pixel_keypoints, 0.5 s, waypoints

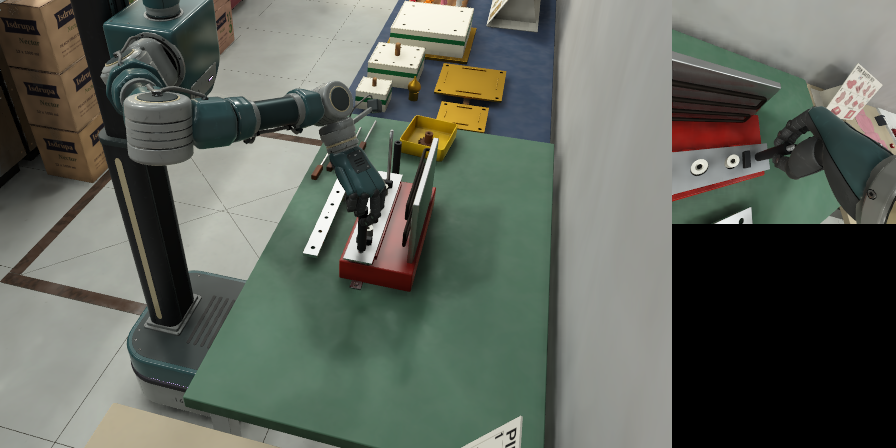R 53 -17 1191, -5 77 63, 63 51 -58, 9, tips 15 32 124, 24 55 125, 7 55 125, -10 43 56, -22 42 51. Base. Camera 918, 1 -76 -65

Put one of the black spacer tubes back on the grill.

R531412506523487503530494507t500512497i499495498m499493496r500499500l500500500 B500500500
